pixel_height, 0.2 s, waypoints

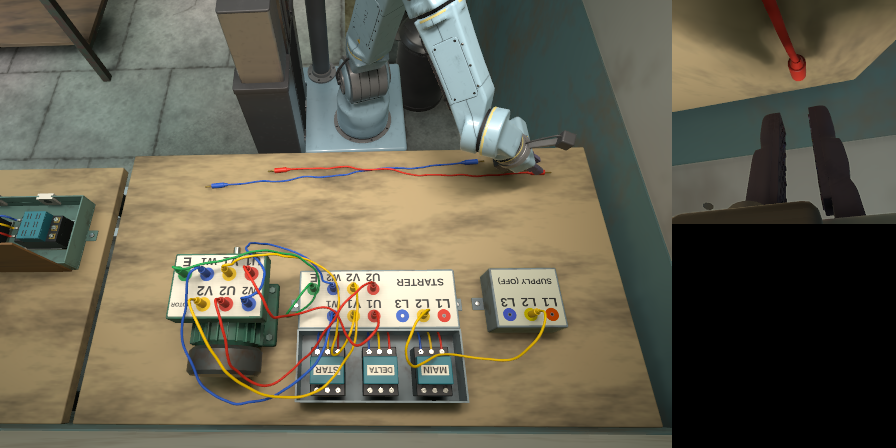R 381 731 435, 74 68 0, -1 1 100, 15. Base. Camera 779, -4 92 40, 100 4 0

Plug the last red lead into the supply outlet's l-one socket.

R536169035500502500499 B500500500
